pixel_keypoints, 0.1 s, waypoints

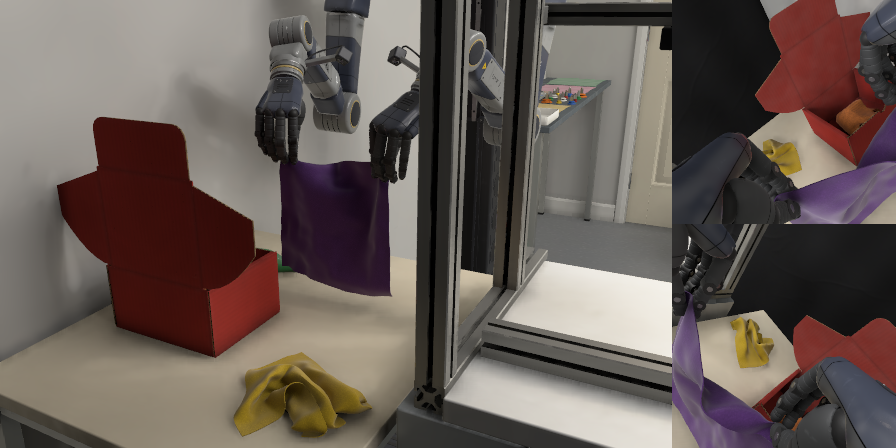R -78 -120 1196, 2 97 25, -13 25 -96, 0, tips 15 41 122, 20 56 125, 4 56 124, -12 52 122, -28 54 109. L 75 -87 1114, -17 90 40, 70 -17 70, 0, tips 15 -39 126, 22 -52 126, 3 -50 126, -12 -47 122, -28 -49 109. Base. Camera 549, -3 -94 -34

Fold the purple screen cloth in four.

R452298502456400502454402502t501505498i500496498m500500500r500500500l500501500 L557313501548419499540421499t501486496i499509497m501501500r500500500l500499500 B500500500
